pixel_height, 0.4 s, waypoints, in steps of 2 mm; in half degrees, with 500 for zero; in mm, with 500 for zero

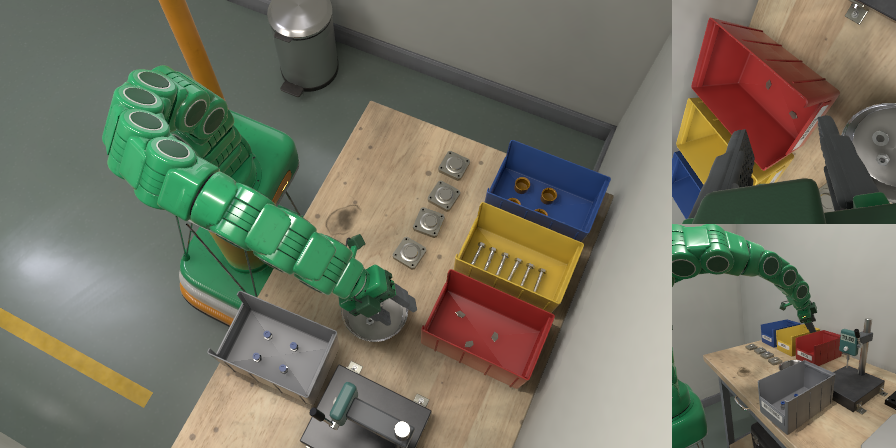R 22 1275 371, 60 78 -17, -79 55 -26, 52. Camera 2417, -7 91 40, 100 8 0

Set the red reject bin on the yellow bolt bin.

R417319551463462514500
